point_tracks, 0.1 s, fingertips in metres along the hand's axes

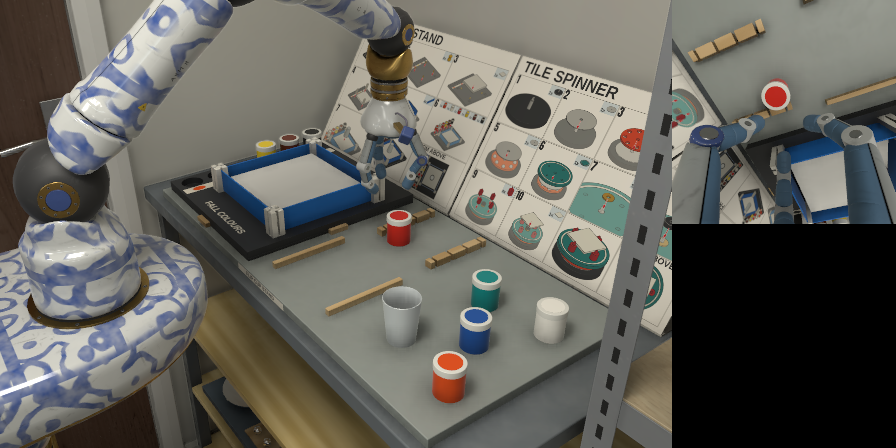R 88 -77 1191, 2 87 49, -96 -12 25, 50, tips 0 -33 147, 29 16 147, -29 16 147. Base. Camera 644, -3 -87 -49
0: (387.5, 111.5, 1.131)
1: (406.6, 180.3, 1.182)
2: (366.2, 176.1, 1.199)
3 thumb: (0.000, -0.033, 0.147)
4 index: (0.029, 0.016, 0.147)
5 middle: (-0.029, 0.016, 0.147)
base: (0.000, 0.000, 0.000)

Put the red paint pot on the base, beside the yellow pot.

0: (397.8, 127.4, 1.124)
1: (416.6, 196.0, 1.174)
2: (375.8, 191.5, 1.191)
5 middle: (-0.028, 0.016, 0.147)
